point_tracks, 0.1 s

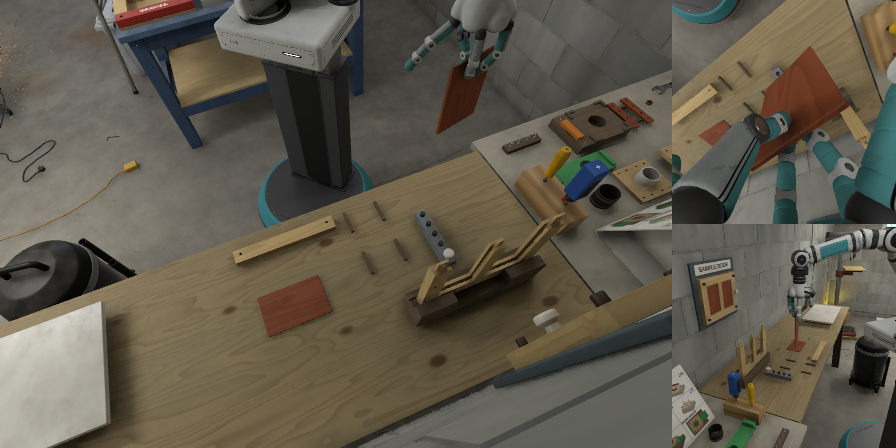R 260 -313 693, 7 50 86, 40 78 -49, 8, tips 0 -2 146, 111 -36 129, 10 13 148, -8 16 148, -111 -36 130. Base. Camera 906, -7 -50 -86
0: (485.4, -0.5, 0.590)
1: (463.3, 59.6, 0.700)
2: (471.6, 67.6, 0.686)
3: (0.000, -0.002, 0.146)
4: (0.111, -0.036, 0.129)
5: (0.010, 0.013, 0.148)
6: (-0.008, 0.016, 0.148)
7: (-0.111, -0.036, 0.130)
base: (0.000, 0.000, 0.000)

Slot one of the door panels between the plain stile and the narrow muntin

0: (484.5, -1.8, 0.590)
1: (463.8, 59.7, 0.698)
2: (469.7, 65.4, 0.688)
3: (0.000, 0.009, 0.140)
4: (0.111, -0.037, 0.129)
5: (0.008, -0.002, 0.141)
6: (-0.008, 0.008, 0.145)
base: (0.003, 0.008, 0.000)
